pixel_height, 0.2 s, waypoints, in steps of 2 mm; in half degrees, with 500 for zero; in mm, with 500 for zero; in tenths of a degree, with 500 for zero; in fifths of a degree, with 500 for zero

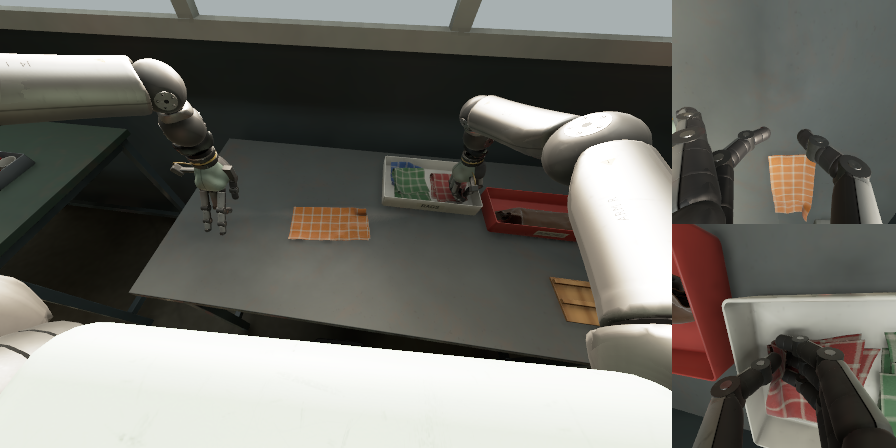R 440 592 523, 24 97 -3, -96 25 9, 1, tips 0 -12 144, 23 0 145, 0 7 148, -23 2 145. L -294 488 401, 0 100 1, 13 -1 99, 30, tips 0 25 145, 23 -95 136, 0 -23 147, -23 -102 129. Base. Head 5 56. Camera 1443, 0 83 55, 100 0 0

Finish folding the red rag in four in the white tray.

R462192427500500500522t500489500i500519501m500514499r500518501 L230201477500500500501t500500500i500496496m500500500r500500500 B500500500
